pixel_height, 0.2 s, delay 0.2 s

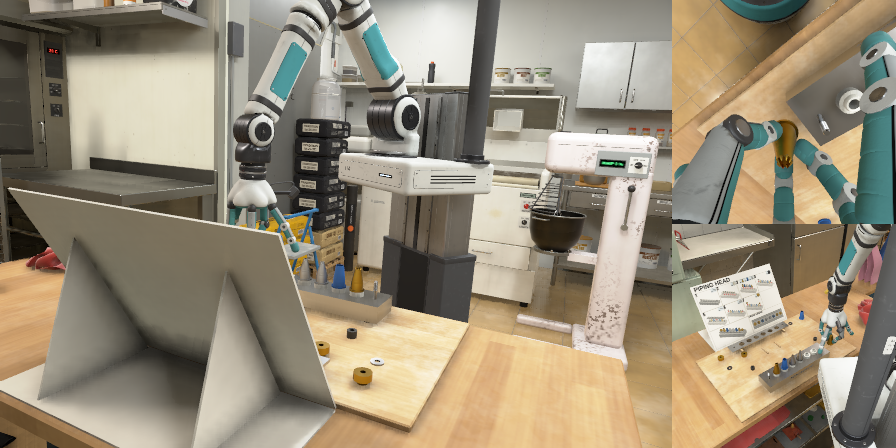R -177 260 1027, 0 100 0, -45 0 -89, 17, tips 0 -16 147, 97 -31 142, 10 14 147, -10 13 146, -96 -31 142. Base. Camera 361, 1 19 98, 100 -6 0

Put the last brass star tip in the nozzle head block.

R269242118500500499485t500511494i494502503m494490494r505493496l496499497 B500500500
